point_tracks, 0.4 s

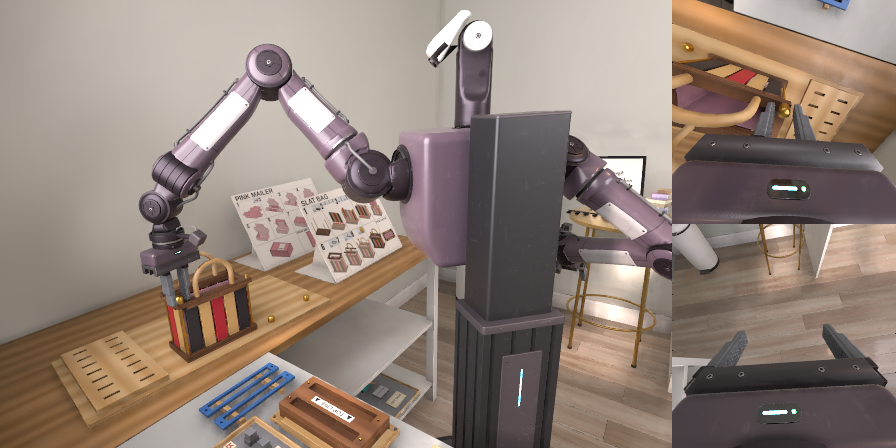R 740 157 1291, 52 54 66, 71 15 -69, 110. L -346 160 867, 6 96 27, -50 26 -82, 26. Base. Camera 542, -6 -96 -27
0: (555.8, 253.1, 1.211)
1: (540.1, 266.5, 1.335)
2: (584.1, 275.9, 1.246)
10: (168.1, 244.2, 0.834)
11: (168.7, 300.4, 0.848)
12: (186.1, 291.7, 0.886)
base: (0.000, 0.000, 0.000)

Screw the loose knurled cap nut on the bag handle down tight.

0: (555.9, 253.1, 1.211)
1: (540.2, 266.5, 1.335)
2: (584.2, 275.9, 1.246)
10: (168.3, 244.4, 0.834)
11: (171.0, 299.4, 0.853)
12: (184.3, 292.8, 0.882)
